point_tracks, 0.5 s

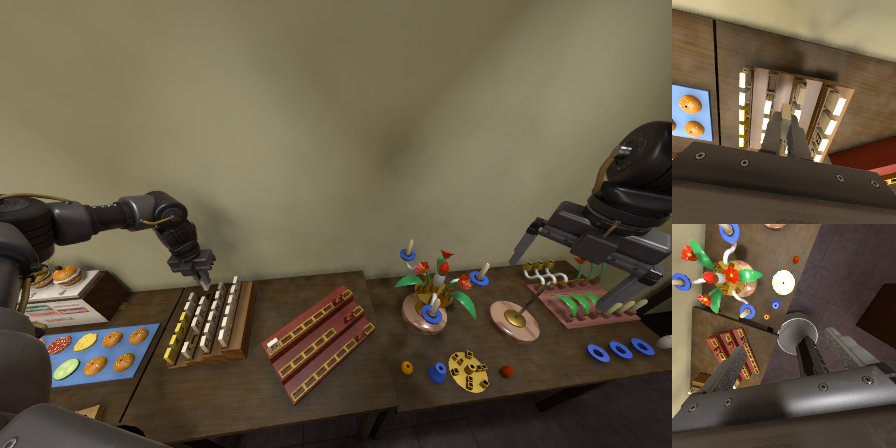R 372 91 378, 0 78 62, 65 47 -59, 110. L -434 186 737, 0 78 62, 100 -5 7, 10. Camera 773, 0 -78 -62
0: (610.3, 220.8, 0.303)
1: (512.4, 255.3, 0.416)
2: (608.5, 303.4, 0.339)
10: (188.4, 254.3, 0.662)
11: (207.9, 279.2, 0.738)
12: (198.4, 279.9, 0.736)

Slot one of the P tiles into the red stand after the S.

0: (610.2, 220.7, 0.304)
1: (512.4, 255.1, 0.417)
2: (608.4, 303.1, 0.340)
10: (214.4, 266.8, 0.612)
11: (230.3, 293.5, 0.685)
12: (224.6, 291.9, 0.689)
